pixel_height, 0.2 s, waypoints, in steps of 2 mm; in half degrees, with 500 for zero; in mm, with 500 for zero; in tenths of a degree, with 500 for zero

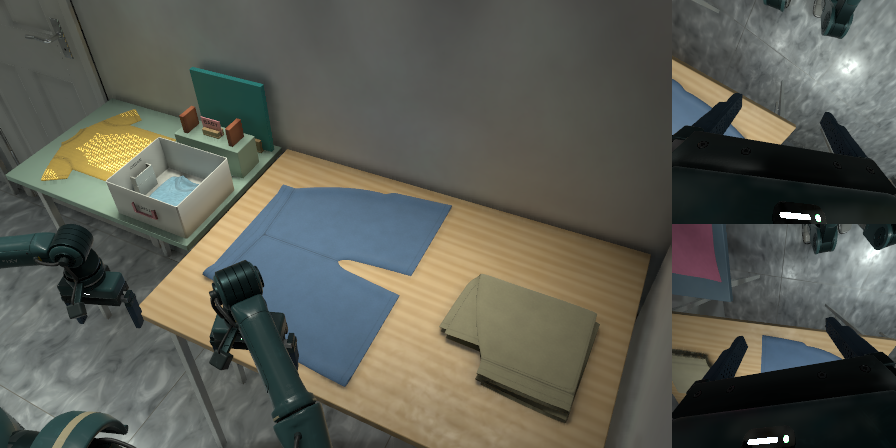R -189 888 587, 0 100 0, -99 0 14, 110. L -510 942 739, 0 100 0, -99 0 14, 110. Base. Camera 1958, -4 69 72, 100 6 0

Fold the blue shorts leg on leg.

R260362535500500500500 L110317508500500500500 B523486489
